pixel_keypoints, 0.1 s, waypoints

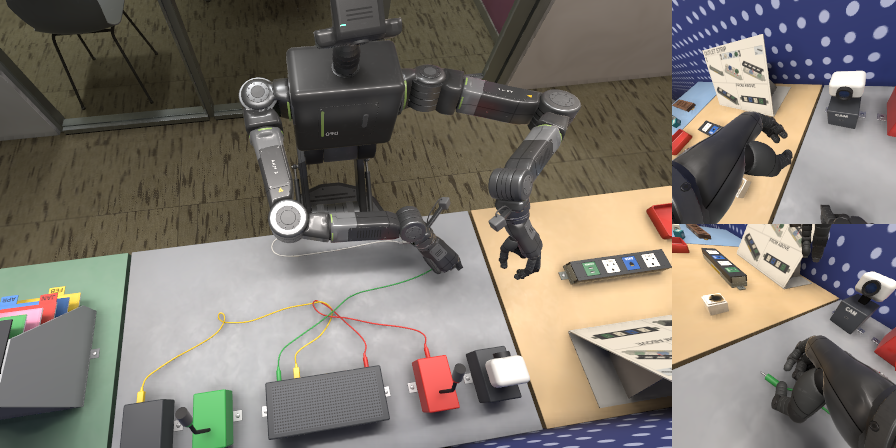R 322 96 1077, 29 18 94, 65 69 -33, 8, tips 18 30 106, 18 64 108, 7 43 74, -10 40 66, -21 39 59. L 417 100 909, -17 62 77, -80 -54 26, 23, tips 17 -47 122, 21 -85 126, 3 -85 125, -9 -33 67, -19 -34 60. Base. Camera 1851, 2 -44 -90

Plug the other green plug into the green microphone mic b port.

R608536520608540515613552514t500500500i500500500m500501499r500500499l499499499 L695516500658551501676569498t500500500i500500501m500499500r500501500l500500500 B500501500
